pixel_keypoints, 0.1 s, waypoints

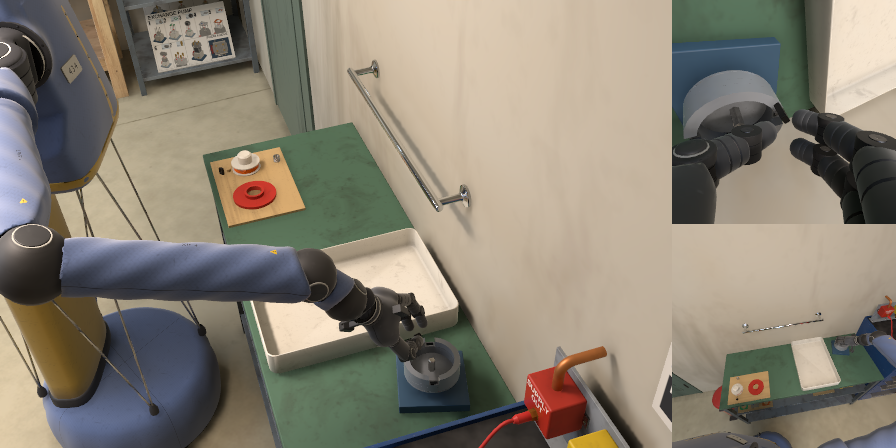R 156 214 1530, 54 32 78, -7 -90 42, 13, tips 0 -18 177, 15 17 178, -15 17 178. Base. Camera 1281, -7 -77 -64

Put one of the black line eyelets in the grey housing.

R550642504579672505578652504t500500500i500499500m500499500 B500501500
